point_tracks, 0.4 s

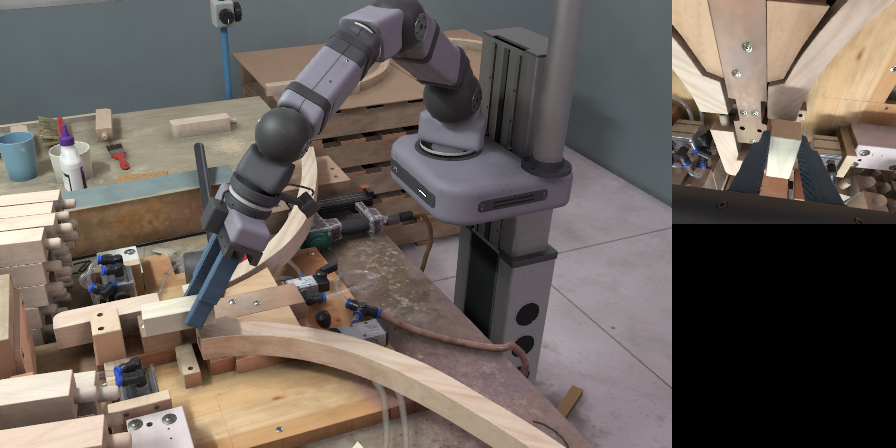R -194 116 994, -47 83 30, 30 46 -83, 35. Camera 1530, 0 -88 -48
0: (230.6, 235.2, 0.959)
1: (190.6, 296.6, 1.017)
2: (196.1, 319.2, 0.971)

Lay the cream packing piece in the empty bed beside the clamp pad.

0: (198.0, 240.6, 0.951)
1: (160.6, 310.6, 0.992)
2: (163.0, 319.0, 0.975)
